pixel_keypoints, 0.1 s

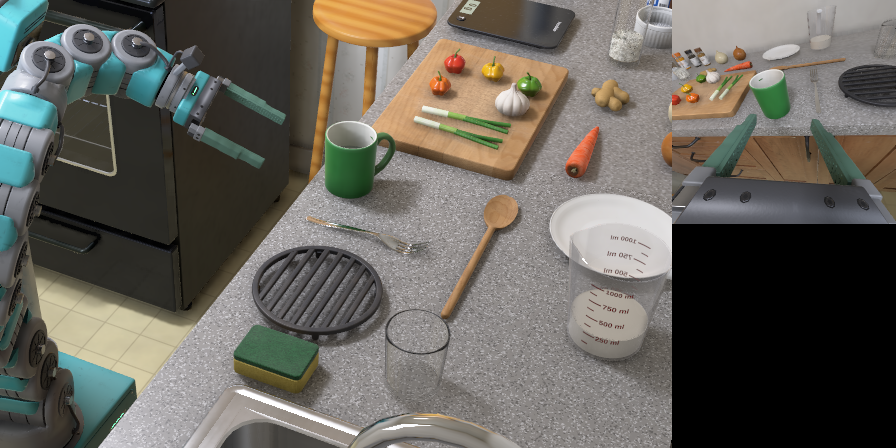R -106 -131 1703, 88 46 13, -33 77 -55, 80. Camera 1947, 4 -79 -62

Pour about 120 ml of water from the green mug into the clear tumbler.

R362311493442327502428391494
